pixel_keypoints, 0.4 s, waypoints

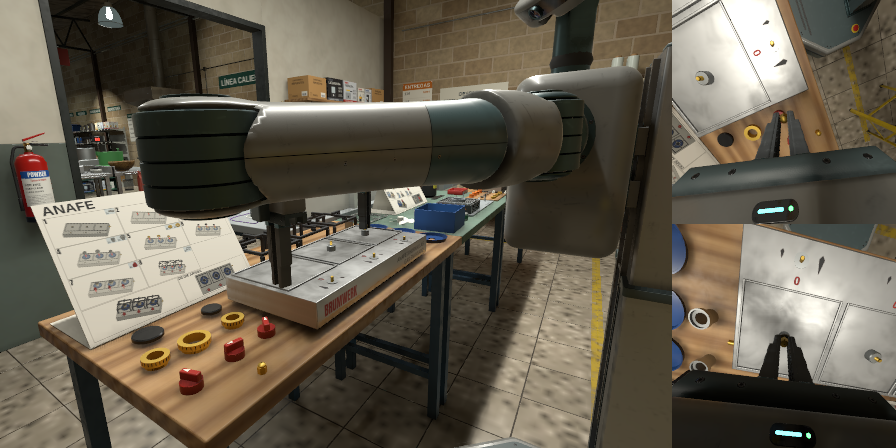R 93 3 1166, 3 97 23, -51 21 -83, 13. L -106 107 705, 3 98 22, 64 15 -75, 13. Base. Camera 375, -3 -97 -23

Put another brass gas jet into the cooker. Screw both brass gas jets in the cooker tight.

R527445500529499495526501505 L442449648449529655442526634 B500500500
